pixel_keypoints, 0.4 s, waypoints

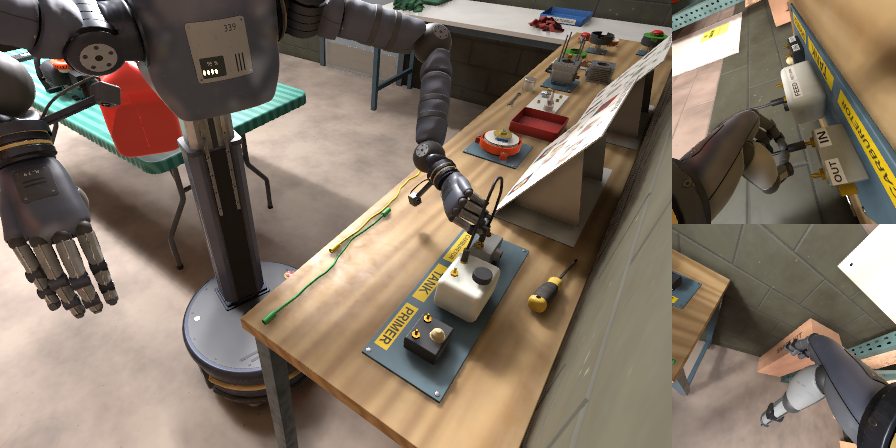R -294 52 496, 0 77 63, 56 53 -64, 96, tips 15 -12 123, 21 106 124, 4 106 125, -13 107 122, -28 104 102. L 312 12 816, 80 57 -19, 48 -41 78, 0, tips 18 -37 106, 19 -51 108, 7 -45 63, -10 -43 56, -22 -42 51. Base. Camera 626, 0 -77 -63

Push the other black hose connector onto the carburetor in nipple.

R216441500 L600469521650515525647523520t501488493i502512492m500500500r500501501l501500502 B500500499
